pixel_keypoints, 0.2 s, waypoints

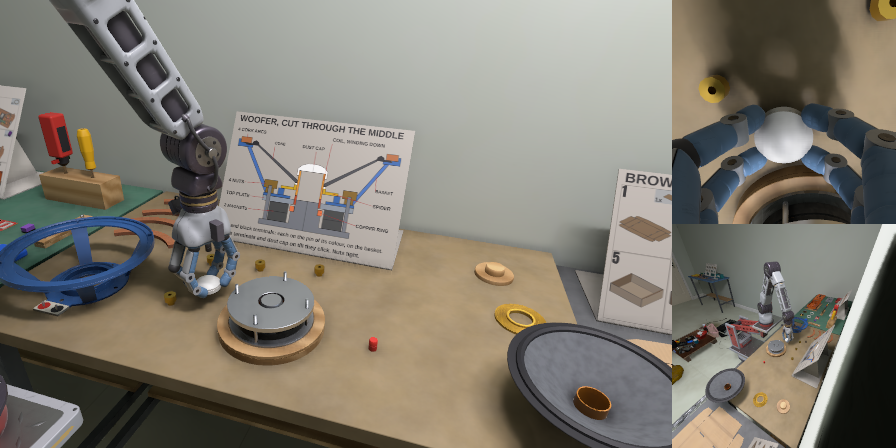R -234 103 774, -5 89 45, 63 -32 70, 26, tips 19 -21 146, 18 21 146, -18 21 146, -18 -22 146. Base. Camera 488, 5 -89 -45

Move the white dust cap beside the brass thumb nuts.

R356486538354574550371569522t500512496i500485495m500482494r500517495 B500500500
